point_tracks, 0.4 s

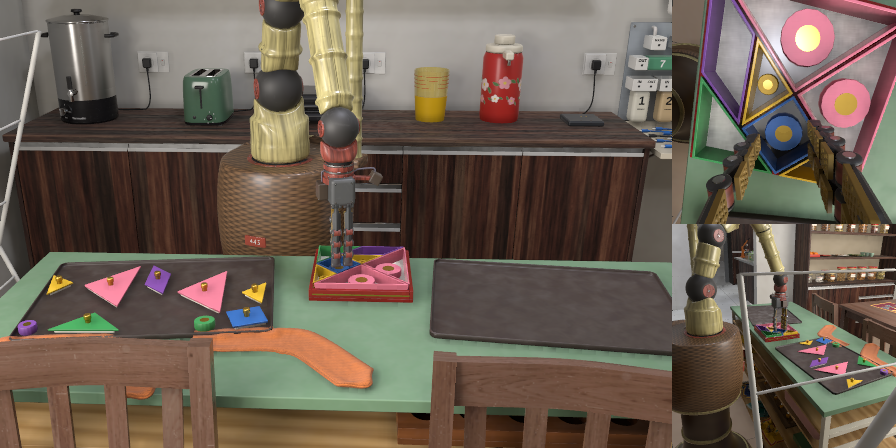R 6 61 1538, 0 93 36, 22 35 -91, 51. Base. Camera 675, 0 -93 -36
0: (337.7, 199.0, 1.494)
1: (334.0, 244.6, 1.570)
2: (341.3, 257.2, 1.506)
base: (0.000, 0.000, 0.000)

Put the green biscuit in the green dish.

0: (312.1, 186.9, 1.436)
1: (309.4, 234.6, 1.513)
2: (316.3, 248.0, 1.445)
